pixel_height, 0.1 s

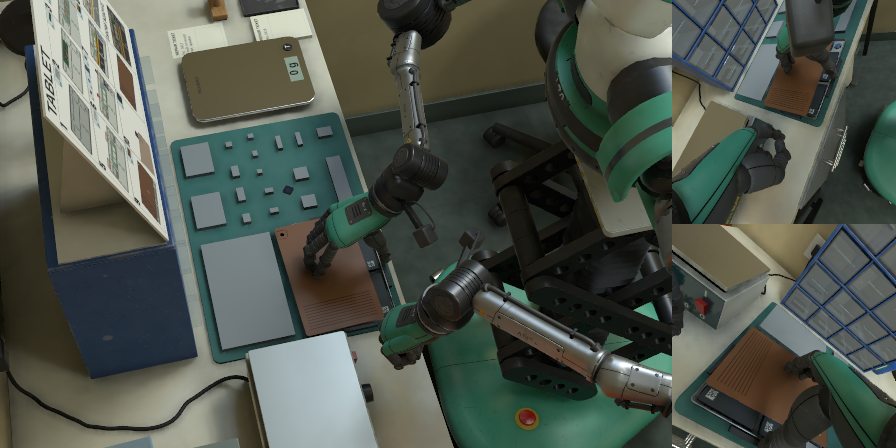R 39 1340 871, 2 100 0, -97 2 -23, 96, tips 15 -8 124, 21 103 125, 4 105 125, -13 103 122, -28 102 104. L 140 1298 691, 30 95 -11, 89 -32 -32, 0, tips 32 -78 94, 29 -110 122, 5 -41 64, -10 -38 59, -22 -37 55. Base. Camera 1370, 1 82 58, 100 -1 0

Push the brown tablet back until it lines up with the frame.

R351262028501501499499t500499500i500500500m498494501r500500500l500500501 L422353072t500500500i500500500m500500500r500501500l501500500 B500500500
